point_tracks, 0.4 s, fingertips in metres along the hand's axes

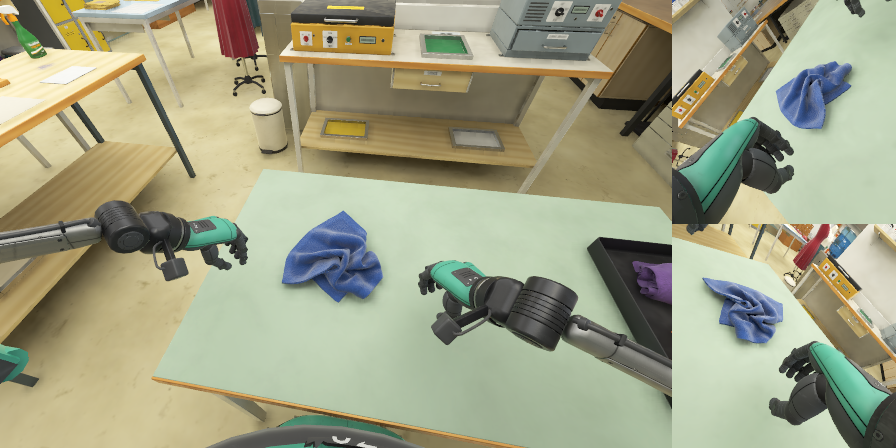R 186 147 529, -1 63 78, -28 -75 60, 40, tips 15 20 124, 21 74 125, 4 75 125, -13 75 122, -28 77 109. L -216 79 588, 3 65 76, -70 56 -45, 13, tips 13 -34 124, 24 -61 128, 3 -62 127, -13 -61 122, -29 -63 110. Base. Head 9 46. Camera 1382, -1 -66 -75
0: (455.0, 269.3, 0.435)
1: (441.3, 316.0, 0.511)
2: (425.6, 287.0, 0.547)
3 thumb: (0.015, 0.020, 0.124)
4 index: (0.021, 0.074, 0.125)
5 middle: (0.004, 0.075, 0.125)
6 ring: (-0.013, 0.075, 0.122)
7 little: (-0.028, 0.077, 0.109)
10: (211.4, 223.7, 0.496)
11: (225.5, 265.5, 0.580)
12: (239.1, 255.7, 0.595)
13 thumb: (0.013, -0.034, 0.124)
14 index: (0.024, -0.061, 0.128)
15 middle: (0.003, -0.062, 0.127)
16 ring: (-0.013, -0.061, 0.122)
17 little: (-0.029, -0.063, 0.110)
base: (0.000, 0.000, 0.000)
head: (0.150, 0.801)

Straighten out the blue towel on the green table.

0: (455.1, 269.3, 0.436)
1: (441.3, 316.0, 0.511)
2: (425.7, 287.0, 0.547)
10: (248.2, 219.8, 0.514)
11: (250.4, 266.3, 0.589)
12: (273.9, 246.6, 0.621)
13 thumb: (0.014, -0.017, 0.124)
14 index: (0.022, -0.077, 0.126)
15 middle: (0.004, -0.077, 0.126)
16 ring: (-0.013, -0.077, 0.121)
17 little: (-0.028, -0.078, 0.109)
